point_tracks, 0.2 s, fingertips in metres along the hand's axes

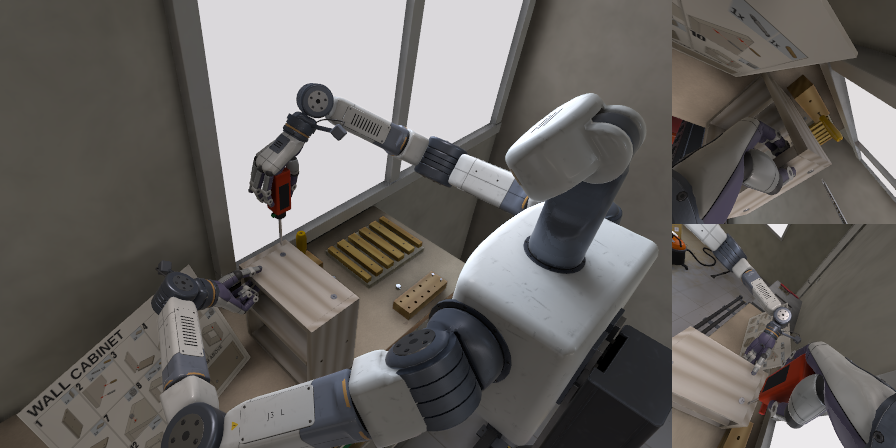R -128 -60 1011, -8 79 61, -74 36 -56, 36, tips 15 18 124, 21 69 125, 3 69 125, -12 64 122, -28 88 110. L -183 119 1072, 72 -47 51, -1 -74 -67, 10, tips 15 -33 124, 23 -58 125, 6 -58 125, -10 -43 56, -22 -42 51. Base. Camera 1031, 4 -77 -64
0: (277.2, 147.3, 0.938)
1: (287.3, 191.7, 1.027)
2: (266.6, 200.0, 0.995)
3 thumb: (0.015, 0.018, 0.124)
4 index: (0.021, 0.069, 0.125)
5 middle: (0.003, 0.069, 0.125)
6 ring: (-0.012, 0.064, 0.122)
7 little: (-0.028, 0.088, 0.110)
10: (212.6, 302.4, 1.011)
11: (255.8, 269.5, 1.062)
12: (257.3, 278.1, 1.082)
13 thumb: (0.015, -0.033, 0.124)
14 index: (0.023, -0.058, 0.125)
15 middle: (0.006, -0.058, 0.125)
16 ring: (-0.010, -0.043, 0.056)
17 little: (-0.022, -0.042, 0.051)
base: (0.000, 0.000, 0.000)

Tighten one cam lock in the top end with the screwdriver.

0: (277.4, 154.2, 0.940)
1: (285.0, 199.1, 1.024)
2: (270.2, 205.6, 1.001)
3 thumb: (0.016, 0.052, 0.113)
4 index: (0.020, 0.046, 0.117)
5 middle: (0.004, 0.055, 0.120)
6 ring: (-0.012, 0.061, 0.121)
7 little: (-0.028, 0.089, 0.110)
10: (212.4, 305.5, 1.015)
11: (255.7, 274.3, 1.071)
12: (256.7, 280.0, 1.084)
13 thumb: (0.019, -0.072, 0.104)
14 index: (0.022, -0.049, 0.121)
15 middle: (0.006, -0.048, 0.120)
16 ring: (-0.011, -0.042, 0.056)
